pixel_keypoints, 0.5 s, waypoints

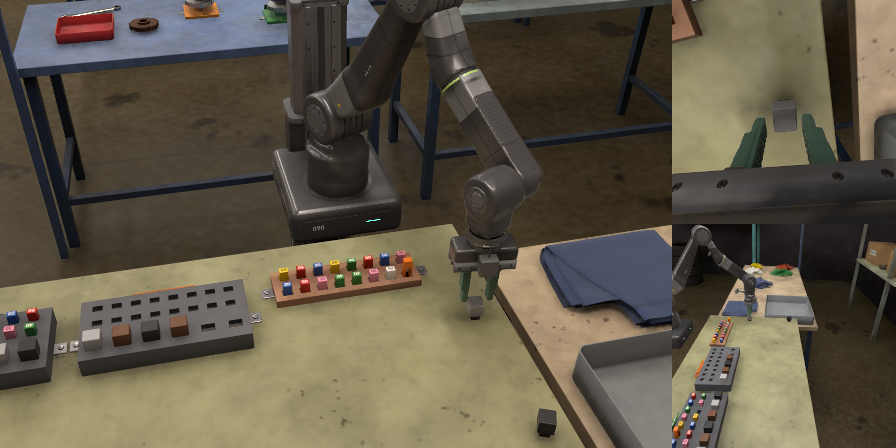R 258 127 1356, 0 80 61, 100 -6 8, 36. Base. Camera 971, 0 -80 -60

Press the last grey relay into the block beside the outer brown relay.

R645540511633615511642615509 B500500500
